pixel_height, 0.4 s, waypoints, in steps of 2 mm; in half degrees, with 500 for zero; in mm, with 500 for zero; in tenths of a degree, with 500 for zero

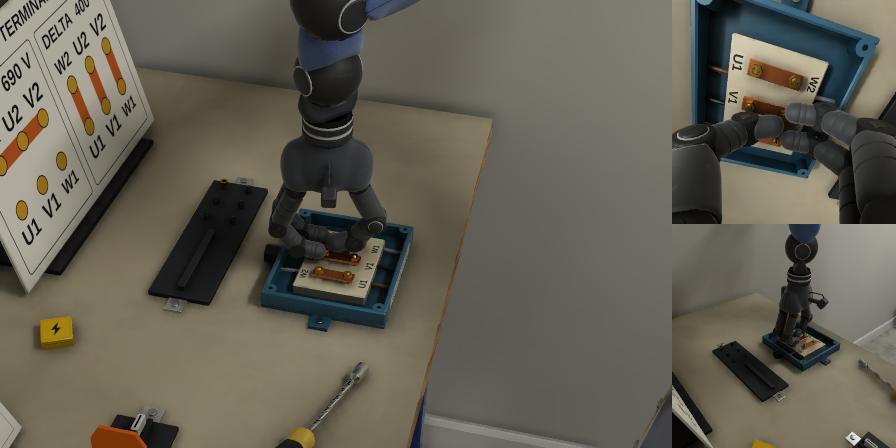R 3 887 1119, 0 100 5, -100 0 3, 0, tips 0 -12 159, 15 10 160, -15 7 159. Base. Camera 1718, 1 60 80, 100 -2 0

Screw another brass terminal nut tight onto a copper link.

R329248416499569500500t500504497i500497499m500500500 B500500500
